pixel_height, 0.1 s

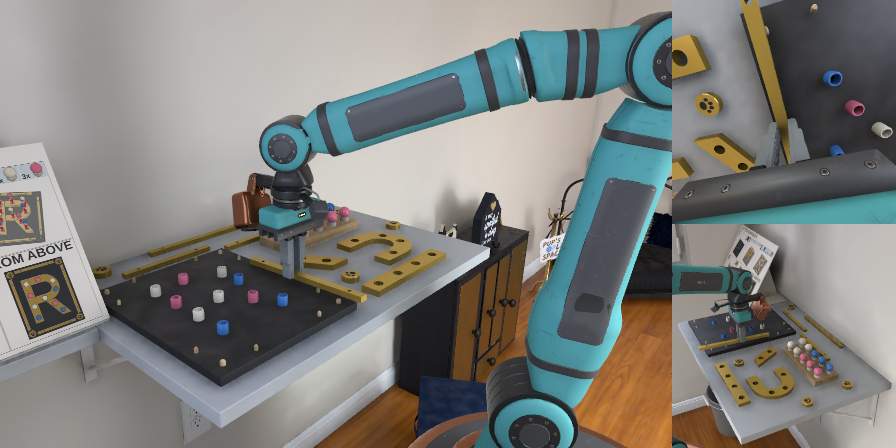R -73 396 878, 0 100 0, -66 0 -75, 13. Camera 437, 0 33 94, 100 -1 0

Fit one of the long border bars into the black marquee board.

R292271035500499500487
